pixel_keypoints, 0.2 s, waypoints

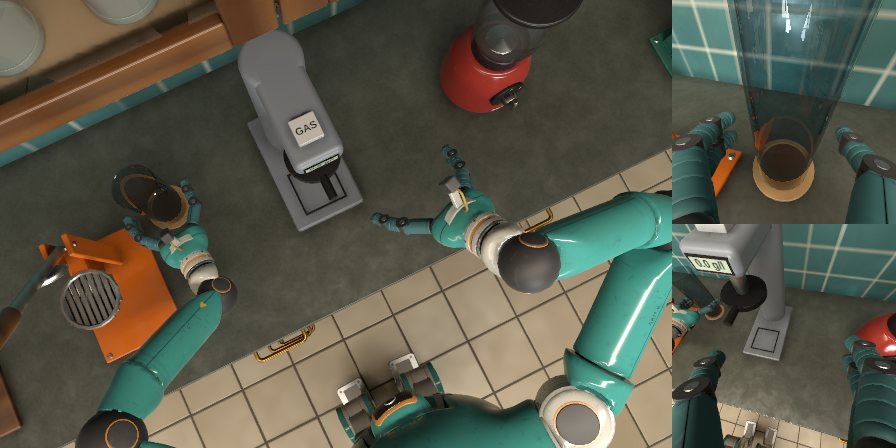R 122 -55 850, -47 -43 77, 75 -65 9, 126, tips 0 -75 145, 12 74 146, -12 74 147. L -346 -36 1086, -58 -70 42, 79 -61 7, 111, tips 0 67 146, 12 -61 147, -12 -61 147. Camera 2043, 0 -14 -99

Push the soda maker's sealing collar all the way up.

R629496500i500500501m500500500 L361563464365466479305532478t500503500i500493499m500493499
